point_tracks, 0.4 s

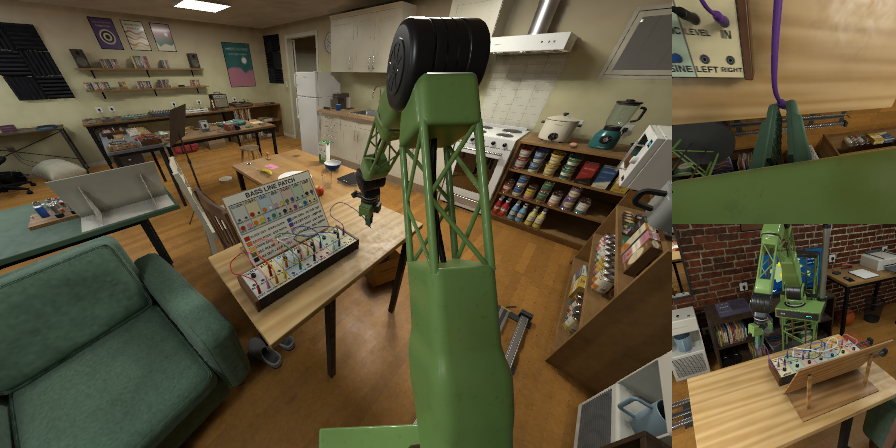R 146 2 988, 8 71 70, 49 -64 59, 9. Base. Head -2 35. Camera 1493, 0 -82 -57
0: (368.7, 202.5, 0.904)
1: (366.7, 225.5, 0.980)
2: (369.3, 221.3, 0.997)
base: (0.000, 0.000, 0.000)
head: (-0.033, 0.606)

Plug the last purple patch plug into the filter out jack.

0: (372.6, 204.3, 0.895)
1: (365.1, 224.9, 0.980)
2: (367.5, 222.4, 0.991)
head: (-0.035, 0.606)
